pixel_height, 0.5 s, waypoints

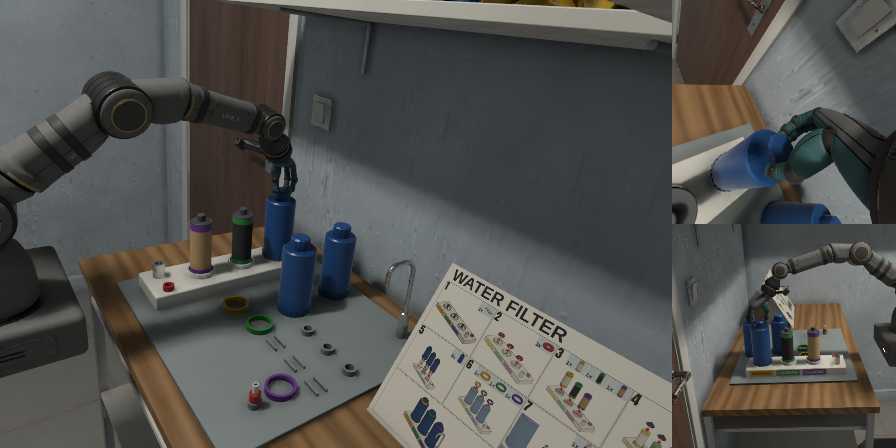R -87 386 1074, 0 100 -1, 46 1 89, 34, tips 11 15 104, 21 62 105, 6 62 105. Base. Camera 608, 5 39 92, 99 -12 0

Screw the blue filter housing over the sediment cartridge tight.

R281192222501621499485t504533488i497483495m499482494 B500500500
